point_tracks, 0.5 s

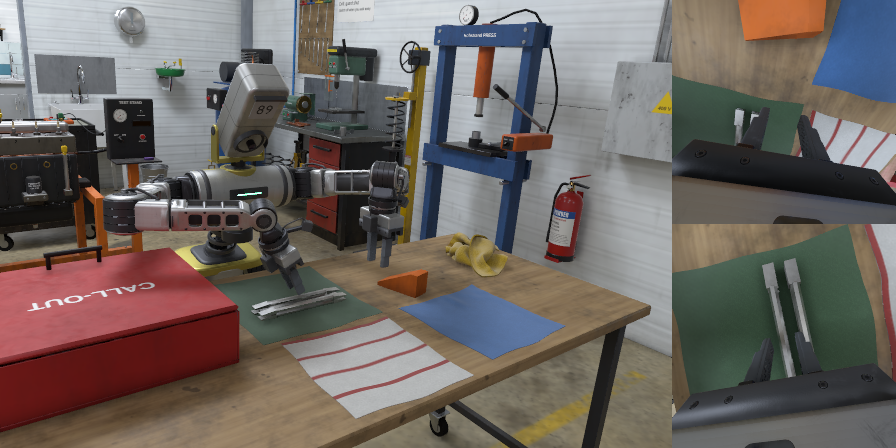R -98 149 1314, 31 81 50, 57 26 -78, 32. L 102 85 1332, -6 96 28, 57 26 -78, 40. Base. Camera 573, 5 -96 -28
0: (276.0, 245.5, 1.255)
1: (288.8, 281.2, 1.335)
2: (299.9, 288.6, 1.294)
10: (380.9, 210.5, 1.298)
11: (385.0, 261.9, 1.308)
12: (369.3, 254.2, 1.355)
base: (0.000, 0.000, 0.000)

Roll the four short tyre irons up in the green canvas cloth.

0: (281.0, 249.8, 1.188)
1: (281.2, 293.0, 1.256)
2: (294.5, 302.7, 1.210)
10: (366.0, 235.1, 1.271)
11: (370.2, 287.3, 1.281)
12: (354.8, 278.5, 1.328)
